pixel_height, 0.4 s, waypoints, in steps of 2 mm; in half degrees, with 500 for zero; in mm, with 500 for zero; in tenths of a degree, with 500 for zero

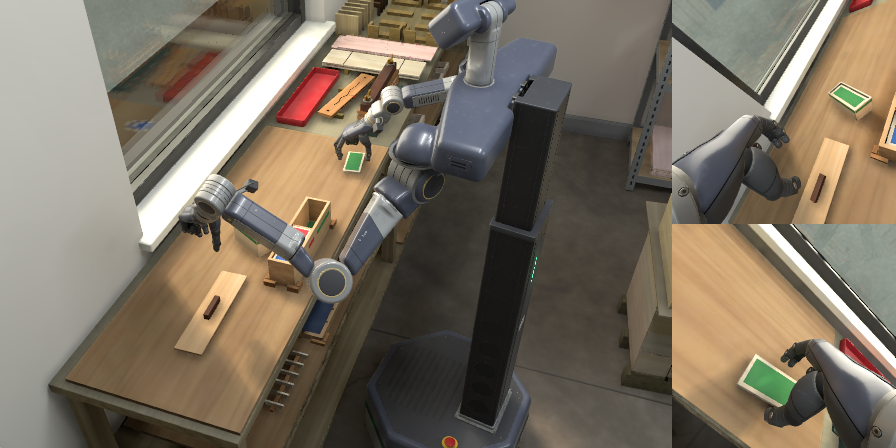R 39 1272 1851, 0 100 0, -98 0 19, 74, tips 15 3 124, 23 91 125, 6 92 126, -10 40 66, -21 39 60. L -319 1086 1243, 0 100 0, 59 0 -81, 53, tips 15 -12 124, 24 -81 125, 7 -80 125, -10 -40 66, -22 -39 59. Base. Camera 2117, -1 64 77, 100 2 0

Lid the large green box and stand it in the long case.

R353159415500500500465t500514500i500489500m500488500r500500499l500500499 L208237515500500500501t500501500i500500500m500500500r500500500l500500500
